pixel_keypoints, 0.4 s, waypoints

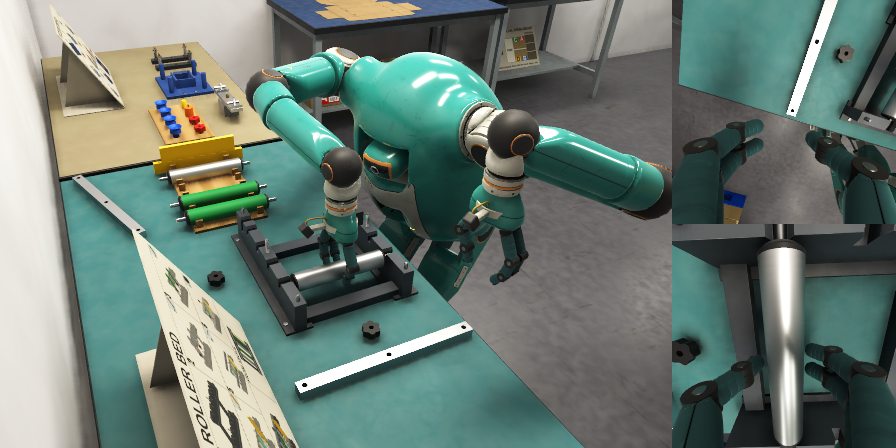R 7 92 1126, -2 83 56, -45 -51 74, 44, tips 0 -30 145, 12 31 146, -12 31 147. L 248 67 932, -3 83 56, -65 -44 62, 46, tips 0 33 146, 12 -30 147, -12 -30 147. Base. Camera 765, 2 -83 -56

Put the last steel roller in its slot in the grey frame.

R501469489508561487492531492t500499500i500500500m500500500 L660467500t500500500i500500500m500500500 B500500500
